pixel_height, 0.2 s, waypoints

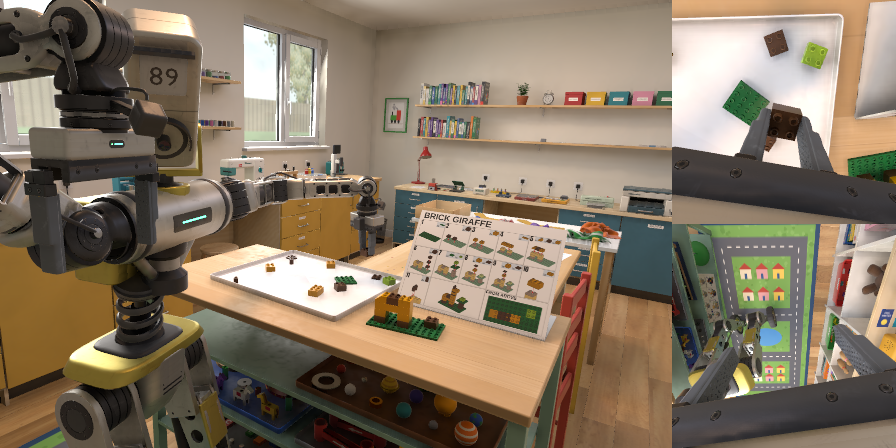R -238 131 459, 0 100 0, -33 0 -94, 110. L 116 387 1415, 6 100 5, 63 0 -78, 31. Base. Camera 514, 1 21 98, 100 -4 0

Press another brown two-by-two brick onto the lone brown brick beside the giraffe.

R105245382 L373251131500517500490 B500500500
